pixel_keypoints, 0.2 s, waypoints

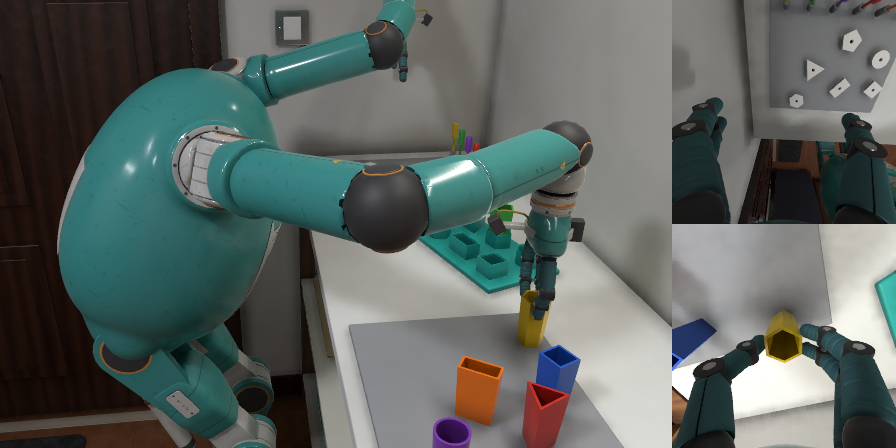R 297 111 916, -1 90 44, 14 -43 89, 35, tips 0 -27 146, 12 25 147, -12 25 147. L 149 -384 1533, -1 90 44, 14 43 -89, 126, tips 0 75 145, 12 -74 147, -12 -74 147. Base. Camera 1434, 1 -90 -44

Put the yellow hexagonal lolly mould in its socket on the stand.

R710502500699621508696599493t500508497i500495498m500495498
